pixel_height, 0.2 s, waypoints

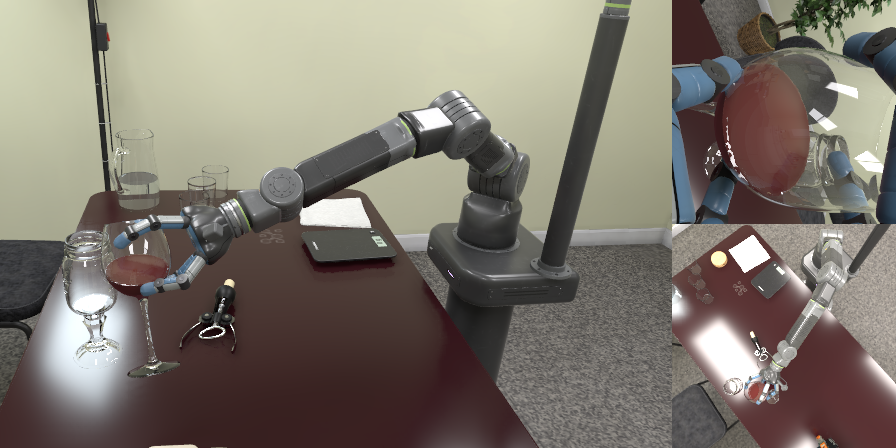R -271 453 800, -83 36 -43, -54 -29 79, 99, tips 0 -49 146, 64 -4 147, -1 66 147, -50 -2 146. Camera 695, 3 41 91, 100 -7 0

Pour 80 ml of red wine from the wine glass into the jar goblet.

R116256257480497489485t500514497i460505494m504464497r535504490
